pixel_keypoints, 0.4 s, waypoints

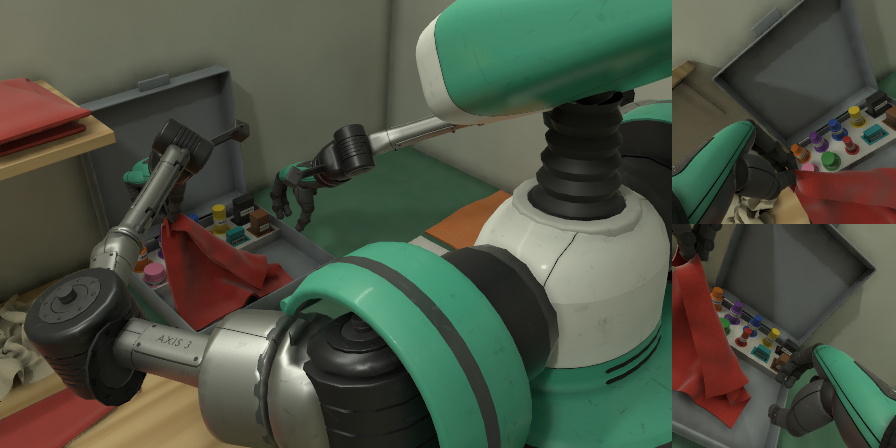R -78 -11 1185, -13 78 61, -65 -53 54, 29, tips 15 25 124, 23 69 125, 6 69 125, -10 40 66, -21 39 59. L -269 -20 1079, -5 74 67, 66 53 -54, 0, tips 15 -38 125, 23 -50 126, 6 -49 126, -10 -42 56, -22 -42 51. Base. Camera 789, 0 -83 -56

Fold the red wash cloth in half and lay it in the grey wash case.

R462405500465502499446478501t500500500m500500500r500500500l500500499 L325368489t504464482i495517491m498517489r500500500l501501501
